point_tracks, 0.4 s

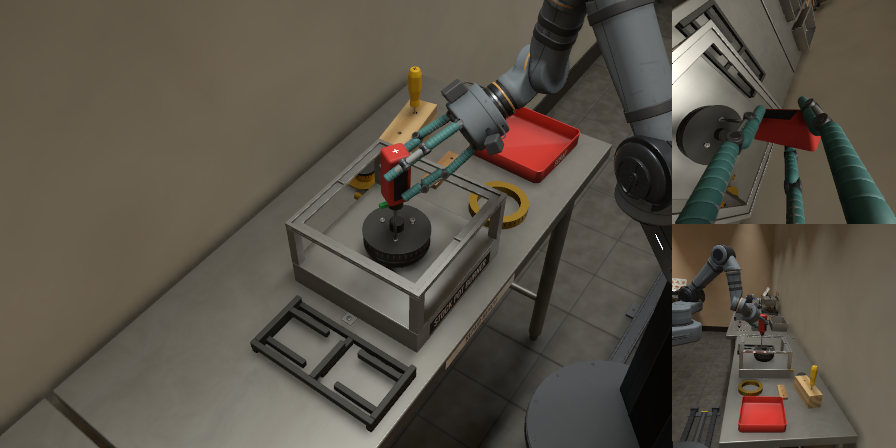R 104 -79 1175, -79 59 18, -26 -7 -96, 60. Base. Camera 1087, -7 -69 -72
0: (452.8, 133.9, 1.154)
1: (399.5, 179.6, 1.214)
2: (391.2, 173.5, 1.137)
base: (0.000, 0.000, 0.000)

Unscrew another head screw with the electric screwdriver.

0: (450.7, 137.9, 1.160)
1: (397.3, 183.1, 1.210)
2: (390.9, 179.1, 1.153)
